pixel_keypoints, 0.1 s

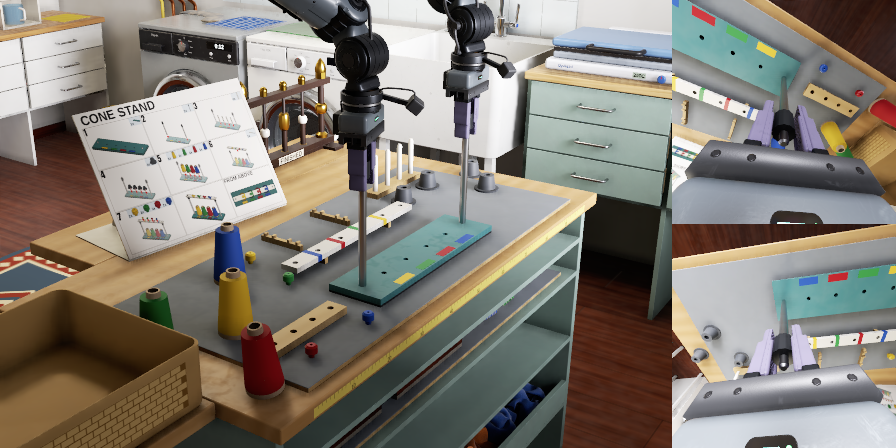R 255 -185 1841, 1 93 37, -54 32 -78, 24. L 44 -74 1570, 1 93 37, -35 35 -87, 31. Base. Camera 742, -1 -93 -37

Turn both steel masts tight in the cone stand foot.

R630268500634353503622363497 L525329500520441499531425502 B500500500
